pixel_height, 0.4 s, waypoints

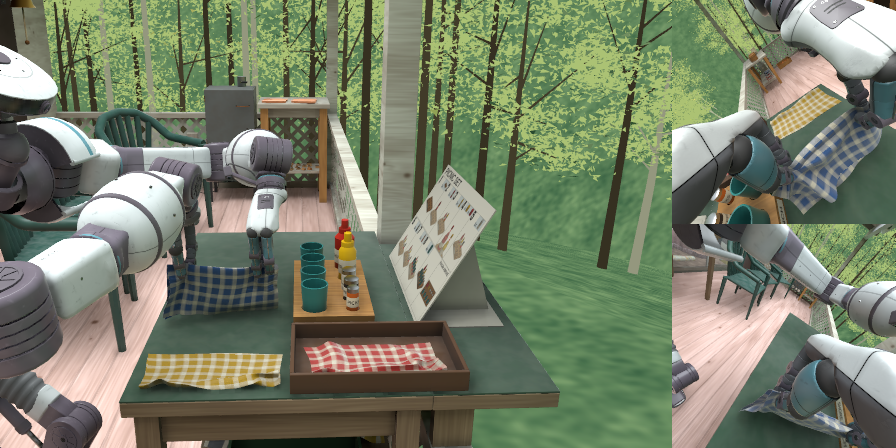R -324 510 1248, 0 100 2, -6 -2 100, 0, tips 21 46 154, 31 62 155, 6 59 153. L -155 515 1264, 1 100 1, -6 -1 100, 0, tips 22 -47 154, 31 -65 156, 6 -58 153. Base. Camera 633, 0 31 95, 100 -1 0

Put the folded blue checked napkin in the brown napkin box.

R181264128500500500500t504532486i497480490m501493496 L261263126500500500500t503468486i497524489m501507496 B500500500
